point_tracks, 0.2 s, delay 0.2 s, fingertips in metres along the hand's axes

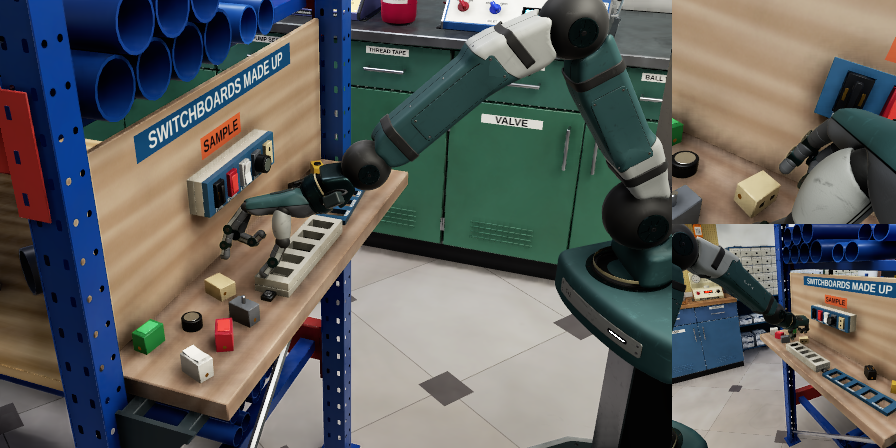R -139 56 1264, -39 92 9, -90 -40 19, 34, tips 15 13 124, 15 81 126, 7 44 74. Base. Camera 1551, -1 -89 -47
0: (274.7, 187.5, 1.253)
1: (260.5, 266.2, 1.259)
2: (229.9, 252.0, 1.269)
3 thumb: (0.015, 0.013, 0.124)
4 index: (0.015, 0.081, 0.126)
5 middle: (0.007, 0.044, 0.074)
base: (0.000, 0.000, 0.000)

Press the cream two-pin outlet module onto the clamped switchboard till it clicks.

0: (274.7, 188.8, 1.278)
1: (253.2, 264.6, 1.258)
2: (226.0, 250.6, 1.281)
